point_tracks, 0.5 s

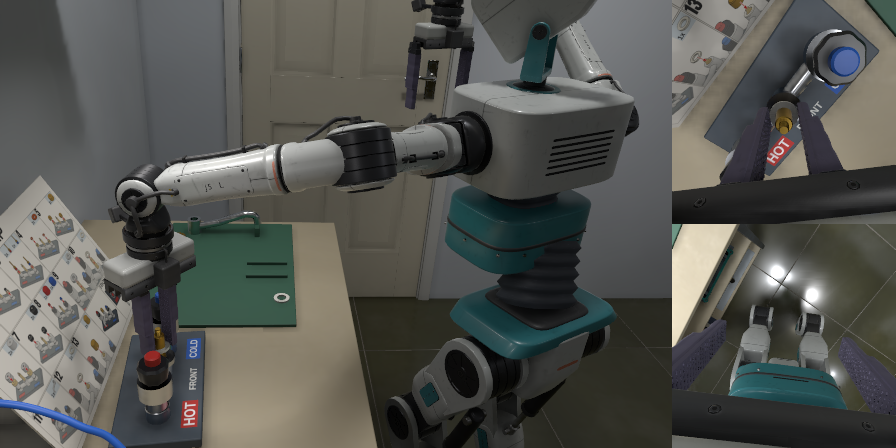R 224 -279 1312, -6 89 45, 86 -18 48, 128. L -278 186 911, -6 89 44, 57 -33 75, 31. Base. Camera 685, 6 -89 -45
0: (441.5, 44.8, 1.259)
1: (407.8, 102.1, 1.277)
2: (458.7, 96.9, 1.348)
10: (151.7, 276.1, 0.857)
11: (170.6, 333.6, 0.930)
12: (144.7, 349.4, 0.891)
base: (0.000, 0.000, 0.000)

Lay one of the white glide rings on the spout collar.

0: (441.5, 44.8, 1.259)
1: (407.8, 102.1, 1.277)
2: (458.8, 96.9, 1.348)
10: (152.8, 285.4, 0.865)
11: (169.0, 343.2, 0.933)
12: (148.2, 356.1, 0.902)
